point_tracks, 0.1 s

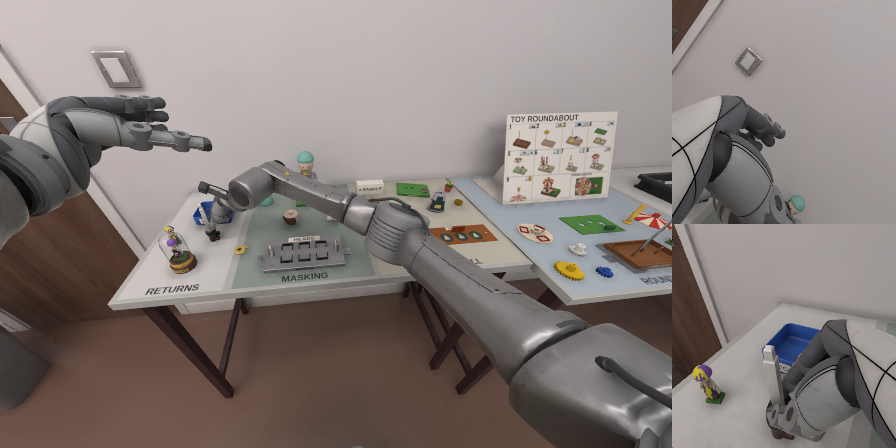R -360 4 665, -58 75 32, -34 -58 74, 0, tips 16 37 134, 17 60 136, 7 47 80, -11 43 72. L -211 -133 305, 62 -34 71, 76 50 -42, 104, tips 9 10 133, 25 -112 135, 7 -113 135, -11 -113 131. Base. Camera 464, 0 -78 -62
0: (227.3, 191.3, 0.626)
1: (209.1, 226.5, 0.658)
2: (209.5, 222.3, 0.673)
3: (0.016, 0.037, 0.134)
4: (0.017, 0.060, 0.136)
5: (0.007, 0.047, 0.080)
6: (-0.011, 0.043, 0.072)
10: (34.3, 126.2, 0.220)
11: (198.5, 137.8, 0.278)
12: (154.4, 108.4, 0.331)
13: (0.009, 0.010, 0.133)
14: (0.025, -0.112, 0.135)
15: (0.007, -0.113, 0.135)
16: (-0.011, -0.113, 0.131)
base: (0.000, 0.000, 0.000)

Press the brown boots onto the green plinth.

0: (227.3, 191.4, 0.627)
1: (209.1, 226.5, 0.658)
2: (209.5, 222.4, 0.673)
3: (0.018, 0.053, 0.128)
4: (0.020, 0.045, 0.129)
5: (0.007, 0.047, 0.076)
6: (-0.011, 0.044, 0.069)
